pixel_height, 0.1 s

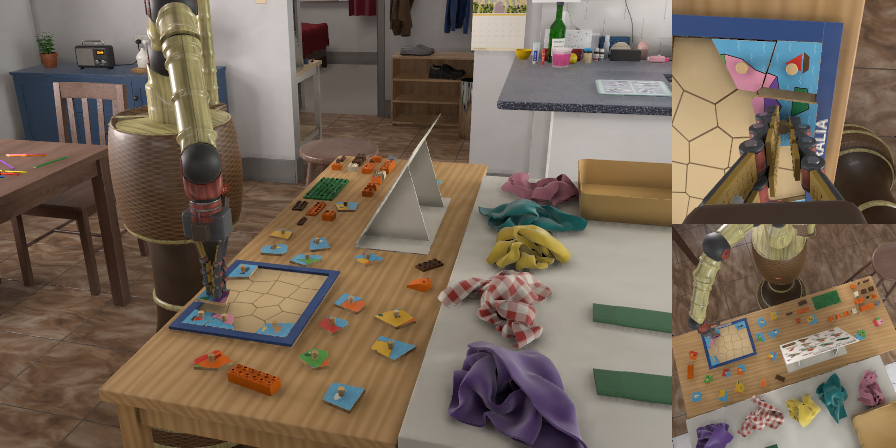R -281 668 1284, 0 100 0, -98 0 21, 9. Base. Camera 725, -1 38 92, 100 3 0

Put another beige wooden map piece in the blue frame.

R214288052500500500491
